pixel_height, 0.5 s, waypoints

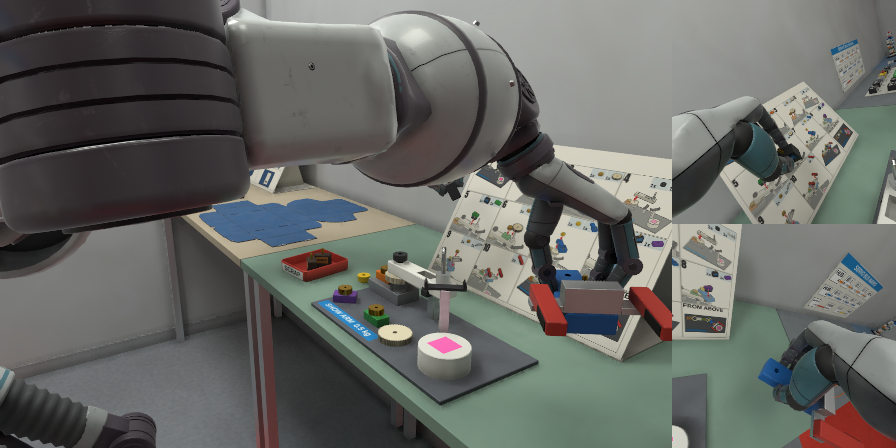R 291 263 607, 0 100 0, 99 0 -16, 29, tips 22 33 153, 30 83 154, 6 83 154. L 228 225 1054, 44 87 -22, -88 47 9, 5, tips 22 -40 153, 24 -75 155, 9 -56 79. Base. Camera 458, -1 28 96, 100 2 0

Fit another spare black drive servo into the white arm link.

R571281197499500500485t504538486i499475491m500485493 L437191213506493514495t502490497i501510497m500500500 B500500500
